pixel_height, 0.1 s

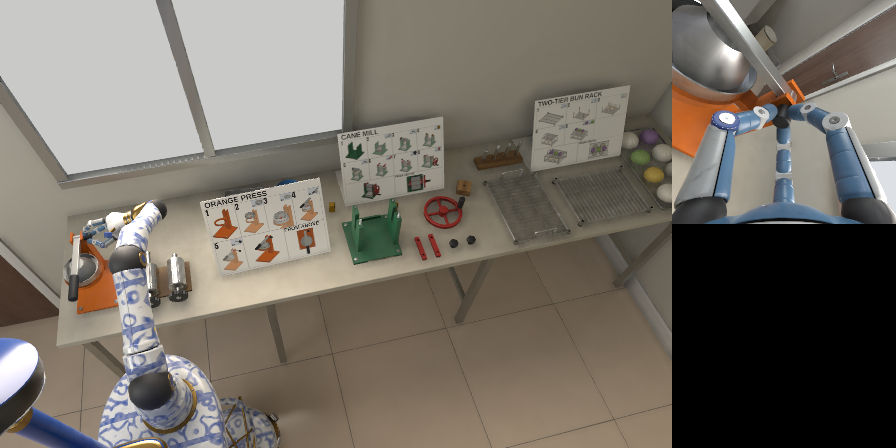R -828 1413 920, -93 31 -19, -31 -41 86, 17, tips 0 -18 146, 13 7 146, -15 8 146. Base. Camera 1621, 0 83 57, 100 0 0

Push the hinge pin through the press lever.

R089234208500500500502t500499500i501500500m499500500 B500500500
